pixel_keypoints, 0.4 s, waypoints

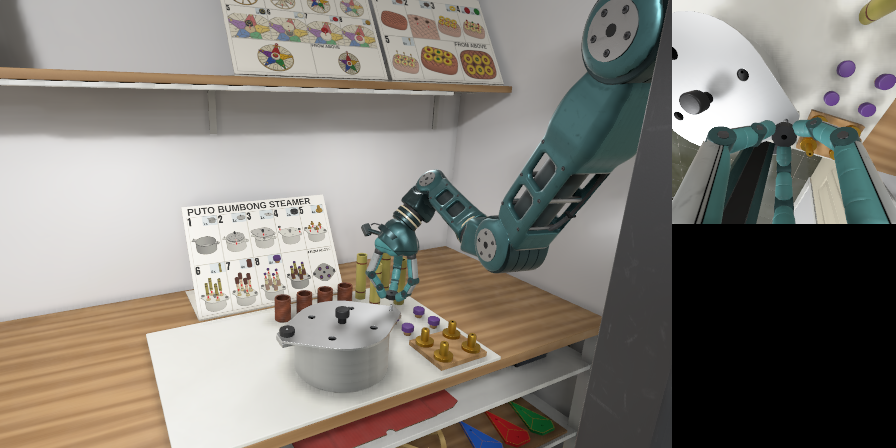R 122 149 988, -8 97 22, 97 2 26, 24, tips 0 -20 152, 18 10 152, -18 10 152. Base. Camera 573, 2 -96 -28

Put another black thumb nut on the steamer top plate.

R561526501549605503561604499t500507497i492495496m509495496 B500500500
